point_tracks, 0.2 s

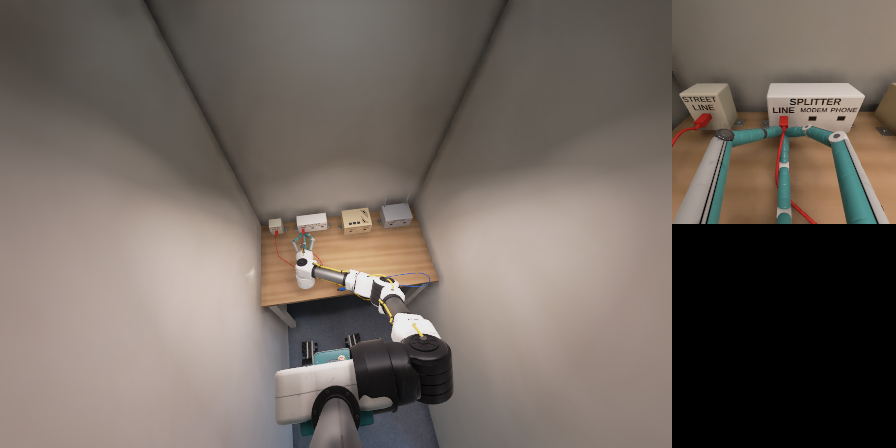R -172 63 1336, -13 -61 79, 88 29 37, 4, tips 0 -10 198, 6 6 198, -6 4 197. Base. Camera 1225, 0 -50 -86
0: (303.5, 250.3, 1.242)
1: (300.7, 234.1, 1.332)
2: (304.9, 235.3, 1.340)
3: (0.000, -0.010, 0.198)
4: (0.006, 0.006, 0.198)
5: (-0.006, 0.004, 0.197)
base: (0.000, 0.000, 0.000)

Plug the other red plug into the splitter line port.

0: (304.0, 253.0, 1.233)
1: (299.5, 236.0, 1.319)
2: (307.1, 238.2, 1.335)
3: (0.000, -0.018, 0.200)
4: (0.016, 0.009, 0.200)
5: (-0.017, 0.009, 0.200)
